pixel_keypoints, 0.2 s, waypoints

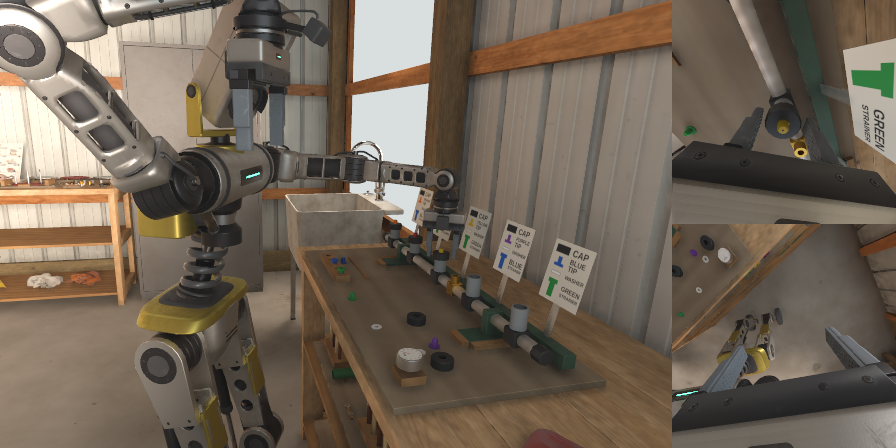R -101 -117 609, -2 97 24, -20 23 -95, 110. L 297 82 1249, -2 97 23, 93 11 -34, 57. Base. Camera 499, 2 -97 -23

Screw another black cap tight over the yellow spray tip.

R424233500 L607481500617543514590542487 B500500500
